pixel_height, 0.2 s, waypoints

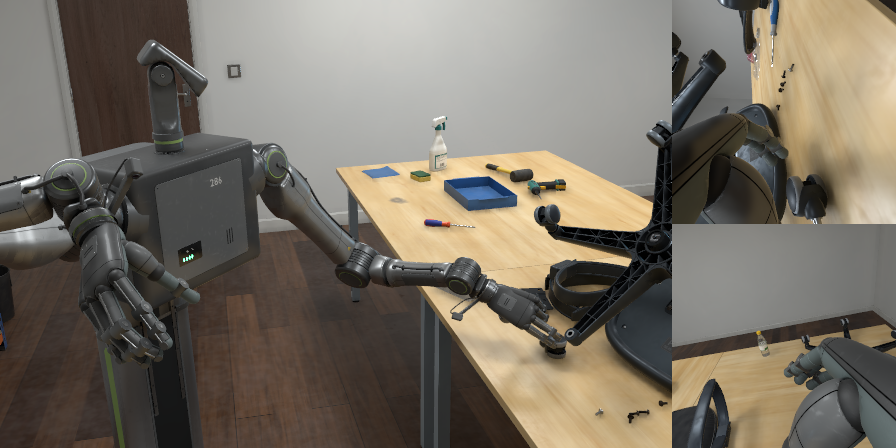R -229 419 843, 71 70 -7, -10 1 -99, 114, tips 18 -13 147, 25 124 148, 5 125 149, -15 125 145, -33 123 122. L 486 891 1632, 64 68 35, -52 5 85, 96, tips 18 1 148, 29 -112 149, 8 -113 149, -12 -49 77, -26 -48 70. Camera 963, -1 33 94, 100 4 0

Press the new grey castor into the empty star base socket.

R174316544500500500500 L538328082496477503500t500500500i500500500m500500500r500501502l501501501
